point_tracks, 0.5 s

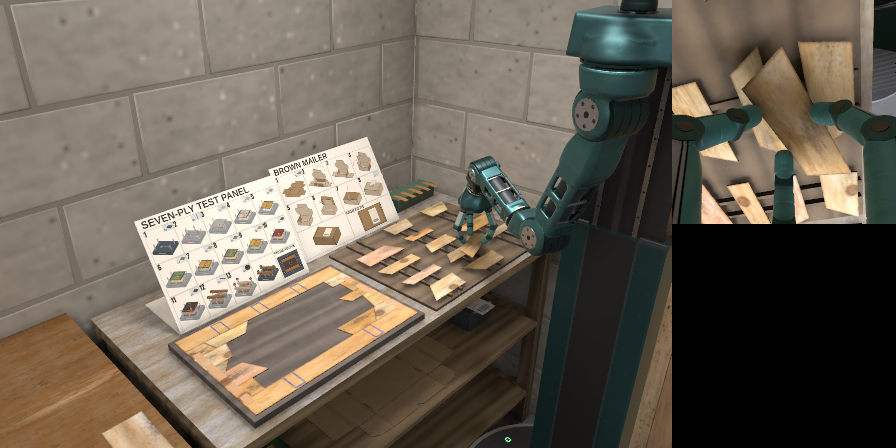R 399 36 1696, 3 90 43, -2 43 -90, 48, tips 0 -31 151, 30 17 153, -28 16 152. Base. Camera 867, -3 -90 -44
0: (474.5, 197.6, 1.644)
1: (469.2, 230.2, 1.727)
2: (473.7, 240.8, 1.666)
3: (0.000, -0.031, 0.151)
4: (0.030, 0.017, 0.153)
5: (-0.028, 0.016, 0.152)
base: (0.000, 0.000, 0.000)

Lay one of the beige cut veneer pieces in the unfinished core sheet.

0: (474.3, 197.6, 1.644)
1: (469.6, 231.3, 1.720)
2: (473.1, 239.6, 1.672)
3: (0.000, -0.029, 0.151)
4: (0.023, 0.013, 0.151)
5: (-0.024, 0.013, 0.150)
base: (0.136, 0.000, 0.002)
